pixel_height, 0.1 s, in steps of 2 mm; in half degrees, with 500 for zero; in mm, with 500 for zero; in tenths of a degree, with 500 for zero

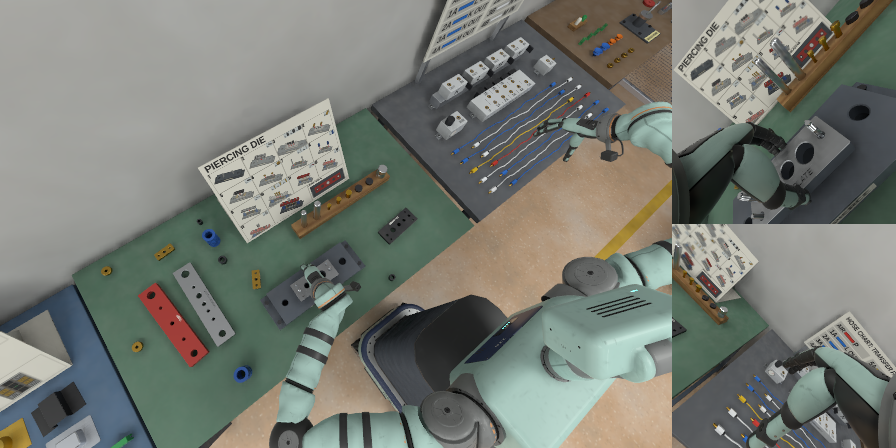R 635 660 497, 0 100 0, -60 0 80, 81, tips 13 -10 103, 20 89 104, 5 90 105. L 11 943 180, 2 100 -1, 59 -2 -80, 51, tips 13 -8 105, 20 -72 105, 5 -72 105. Base. Camera 1844, 8 93 36, 100 -8 0

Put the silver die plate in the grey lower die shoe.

R552144592500500500500t500500500i500500500m500500500 L314279448500500500485t504456485i498526495m500522494 B500500500
